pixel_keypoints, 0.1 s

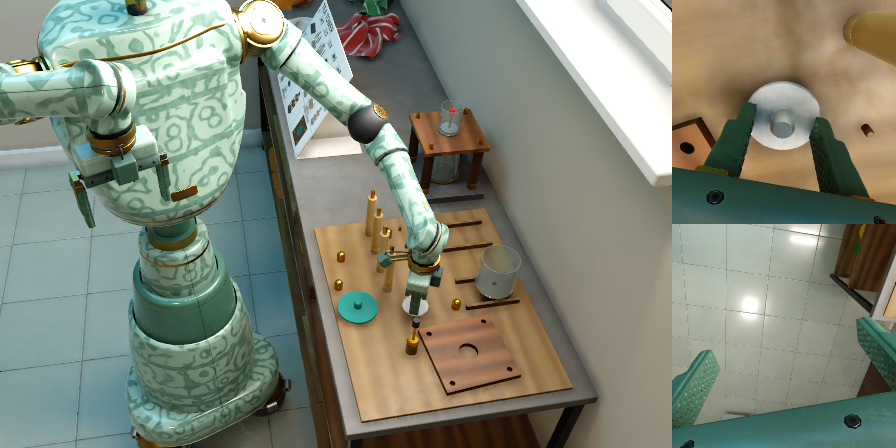R -321 -30 1119, -3 72 69, 85 -35 40, 110. L 184 176 1656, -3 72 70, 27 -67 69, 44. Base. Camera 1314, 3 -71 -70

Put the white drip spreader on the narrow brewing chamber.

R278377500 L585561500579606492577620507
